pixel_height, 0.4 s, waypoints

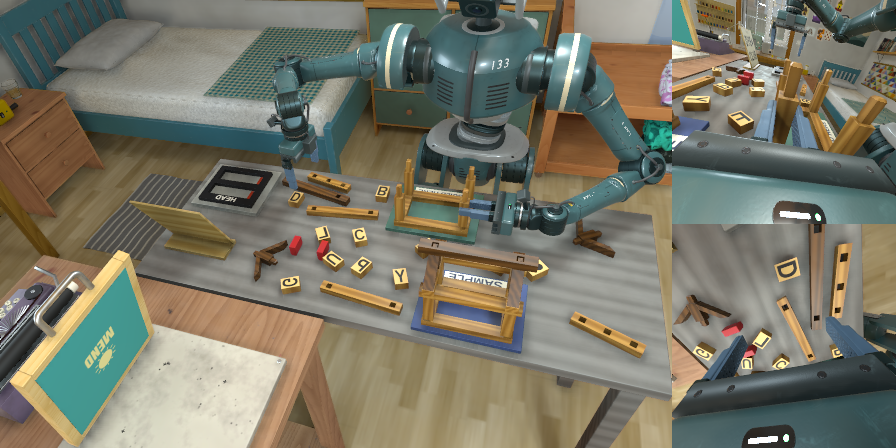R -188 839 1053, 0 100 0, 45 0 89, 110. L 224 895 915, -94 0 33, 33 0 94, 22. Base. Camera 1001, -8 70 70, 99 12 0

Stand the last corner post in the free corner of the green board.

R303170162 L464209097500500499478 B500500500
